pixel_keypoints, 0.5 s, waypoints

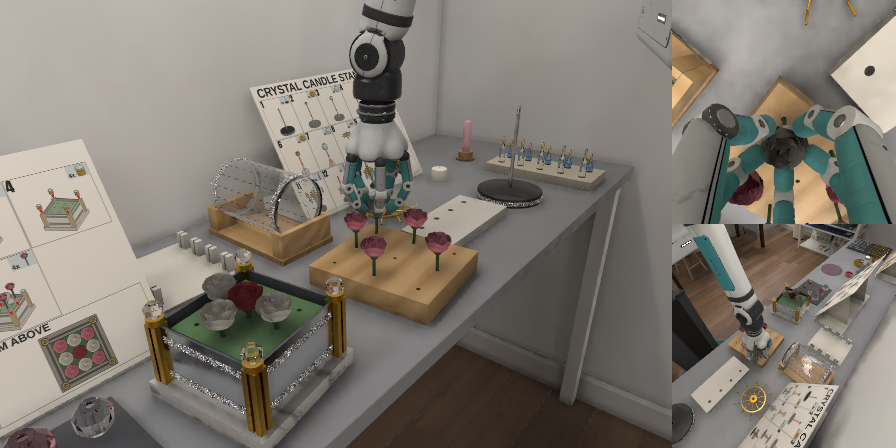R 71 -35 894, 3 91 41, 63 31 -72, 33, tips 0 -25 146, 24 -8 146, 15 20 146, -14 19 146, -23 -7 146. Base. Camera 431, -3 -91 -41

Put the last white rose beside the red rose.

R540332479532432474547439487t500522488i470510481m482476482r518475481l530509480 B500500500
